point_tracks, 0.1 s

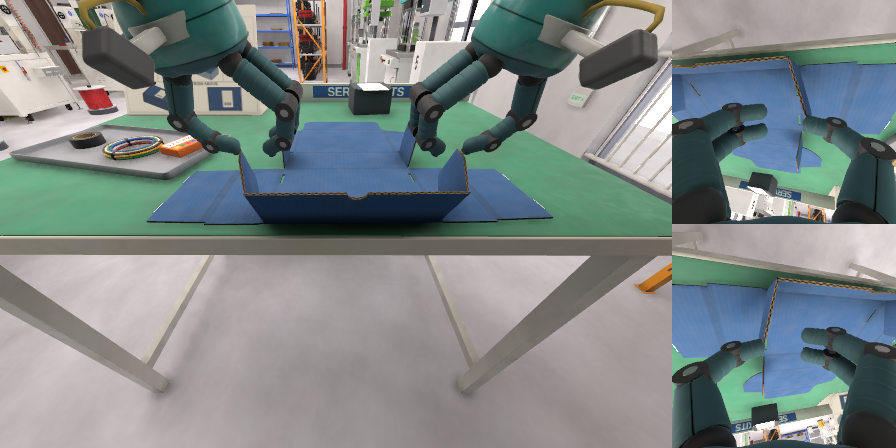R 129 -87 263, -23 57 79, -96 1 -28, 36, tips 0 -28 130, 12 25 130, -12 25 131. L -90 -85 258, 22 56 80, -97 3 25, 35, tips 0 27 129, 12 -24 130, -12 -24 130. Base. Head 0 40. Camera 196, 0 -77 -64
0: (545.2, 15.3, 0.168)
1: (464.8, 150.7, 0.271)
2: (425.8, 146.6, 0.255)
3: (0.000, -0.028, 0.130)
4: (0.012, 0.025, 0.130)
5: (-0.012, 0.025, 0.131)
10: (173.1, 11.8, 0.162)
11: (236.1, 151.5, 0.264)
12: (278.1, 146.4, 0.251)
13: (0.000, 0.027, 0.129)
14: (0.012, -0.024, 0.130)
15: (-0.012, -0.024, 0.130)
base: (0.000, 0.000, 0.000)
head: (0.002, 0.697)

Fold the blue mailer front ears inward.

0: (551.7, 5.4, 0.163)
1: (467.4, 147.5, 0.265)
2: (427.6, 143.2, 0.249)
3: (0.000, -0.027, 0.129)
10: (167.1, 1.1, 0.156)
11: (233.7, 148.4, 0.258)
12: (276.8, 143.0, 0.245)
13: (0.000, 0.026, 0.129)
14: (0.012, -0.025, 0.130)
15: (-0.012, -0.025, 0.130)
head: (0.004, 0.697)
